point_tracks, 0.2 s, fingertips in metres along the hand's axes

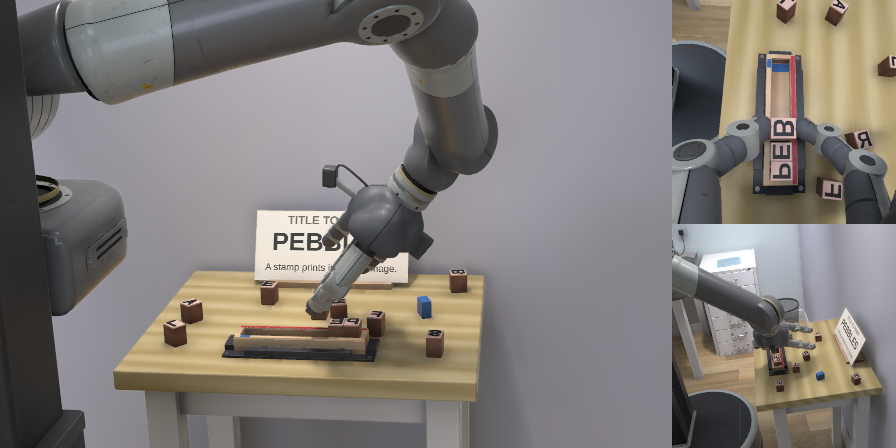R -16 91 1470, -59 72 37, 19 -33 93, 19, tips 0 -23 176, 30 126 155, 0 19 179, -30 126 155. Camera 587, -3 -96 -29
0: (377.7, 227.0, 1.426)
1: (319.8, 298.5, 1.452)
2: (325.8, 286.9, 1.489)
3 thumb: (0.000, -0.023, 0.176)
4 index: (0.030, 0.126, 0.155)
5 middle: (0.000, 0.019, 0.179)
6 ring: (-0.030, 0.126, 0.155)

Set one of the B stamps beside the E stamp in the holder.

0: (377.8, 230.3, 1.428)
1: (321.1, 299.3, 1.461)
2: (324.9, 292.1, 1.484)
3 thumb: (0.000, -0.016, 0.173)
5 middle: (0.000, 0.007, 0.175)
